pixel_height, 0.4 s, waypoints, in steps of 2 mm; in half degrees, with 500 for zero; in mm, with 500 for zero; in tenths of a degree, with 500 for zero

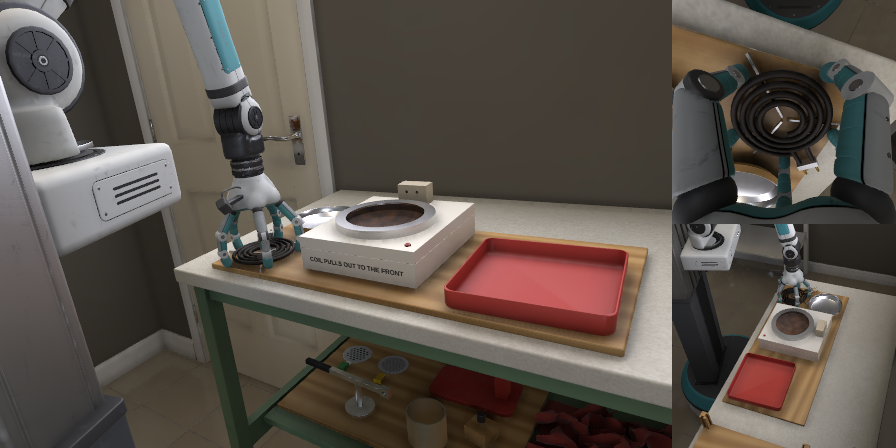R -183 323 882, 1 100 0, -28 0 96, 125, tips 0 -72 147, 69 -23 147, 41 56 147, -41 57 147, -68 -23 147. Base. Camera 1211, -4 31 95, 99 12 0

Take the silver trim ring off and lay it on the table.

R261247444499500500509t500496500i501499499m503504500r497503500l496499500 B500500500
